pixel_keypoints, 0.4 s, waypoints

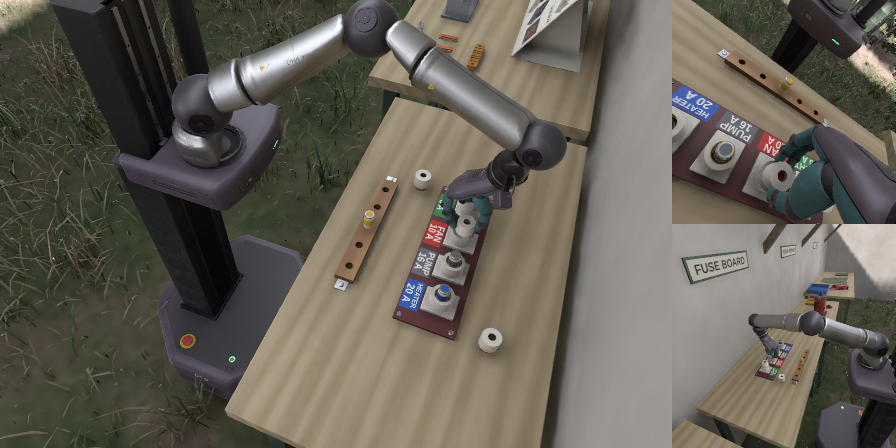R 260 -3 984, 17 68 72, -85 -26 45, 30, tips 16 24 124, 24 70 126, 6 69 126, -10 43 56, -22 41 51. Base. Camera 848, 0 -61 -79

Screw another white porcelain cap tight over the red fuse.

R630439488645489509613502489t498492500i499507500m500508500r501496503l500498505 B500500500
